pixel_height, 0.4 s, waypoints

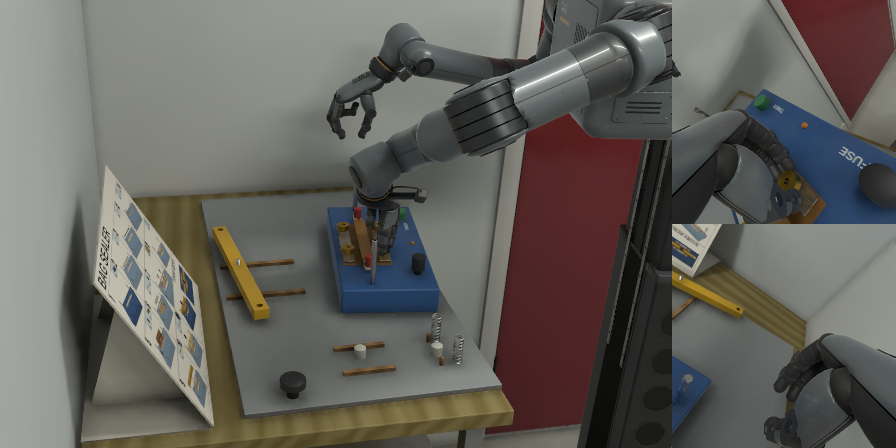R 55 632 1765, 0 100 0, -100 0 -3, 27, tips 17 25 123, 25 68 124, 6 69 124, -13 40 66. L 118 750 1462, -1 100 -2, -22 -2 -98, 17, tips 17 -30 123, 25 -64 125, 6 -63 124, -13 -42 56. Base. Camera 840, 1 44 90, 100 -3 0

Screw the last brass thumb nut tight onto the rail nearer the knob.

R351131209500500500501t500500500i500501500m500500500r500500500 L384242091500581498485t501490498i499508498m500504498r500499500 B500500500
